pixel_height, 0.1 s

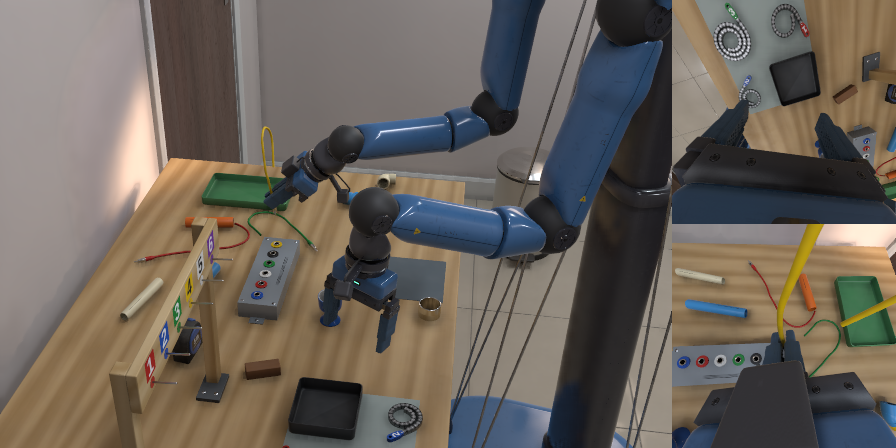R -130 968 1605, -70 69 18, 7 -18 98, 8. L 40 912 1104, -10 100 -2, -81 -7 59, 94. Base. Camera 1109, 0 54 84, 100 -1 0

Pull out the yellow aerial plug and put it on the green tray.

R269192146513488493492 L356328197 B500500500
